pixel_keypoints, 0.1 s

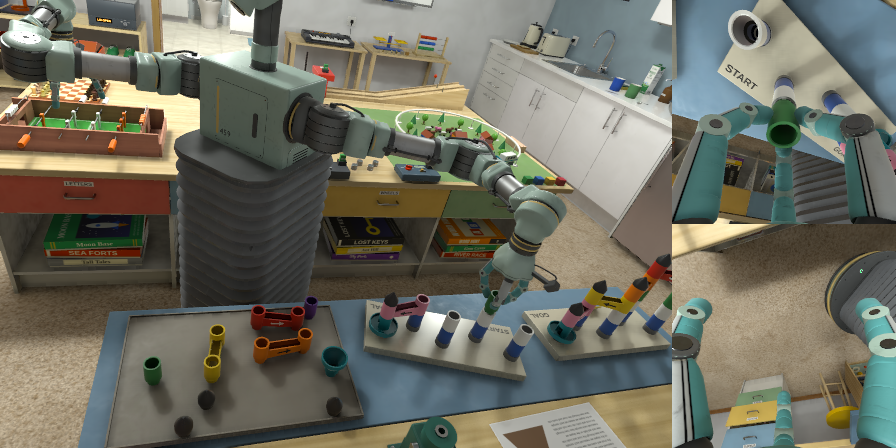R -790 -385 1278, -17 81 55, 85 41 -33, 142, tips 0 -82 147, 71 41 147, -71 41 147. L 368 172 988, -17 82 55, -40 45 -80, 25, tips 0 20 145, 18 -10 145, -17 -10 145. Base. Camera 777, 17 -82 -55

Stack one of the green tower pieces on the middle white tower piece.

R229244501219294501254319500 L675558510654623515655612503t500476487i471518479m529516479 B500500500
